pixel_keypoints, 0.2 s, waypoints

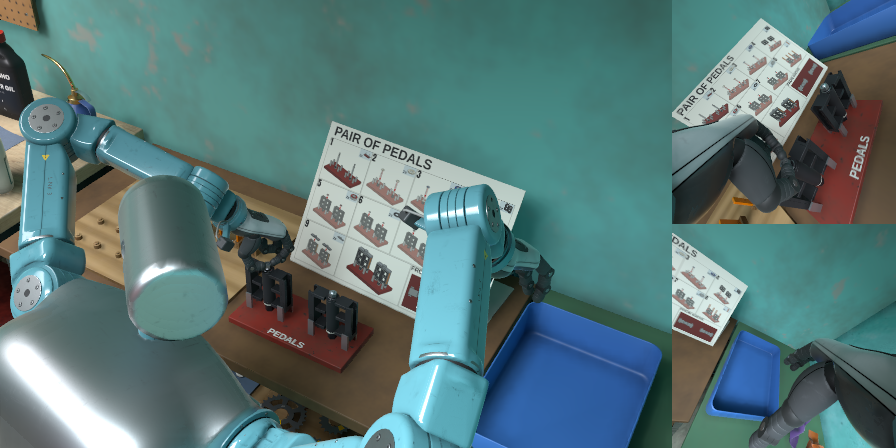R 212 107 1031, -1 80 61, 83 -33 45, 96, tips 15 -12 123, 21 106 124, 4 106 125. L -125 80 1464, -1 80 60, -86 29 -41, 2, tips 18 -34 106, 18 -57 107, 6 -45 63. Base. Camera 1067, 1 -80 -60

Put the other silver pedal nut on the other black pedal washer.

R675514499629649499693597500t500500500 L430487501428565503437565498t500494498i501507496m500500500 B500500500
